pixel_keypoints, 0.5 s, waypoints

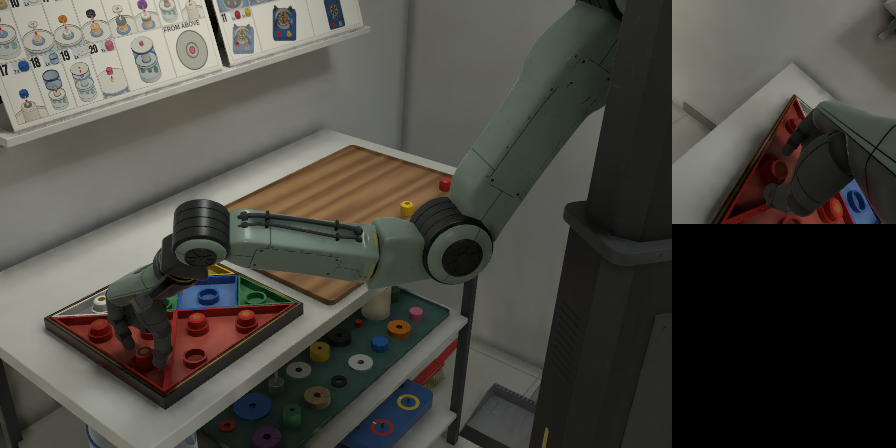R -285 185 1077, -1 88 48, -82 -29 50, 29, tips 20 24 148, 19 91 150, 8 52 88, -14 48 79. Base. Camera 718, 1 -88 -48

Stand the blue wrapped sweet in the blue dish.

R338529529359639527334621528t499497500i500500500m500500500r500500500 B500500500
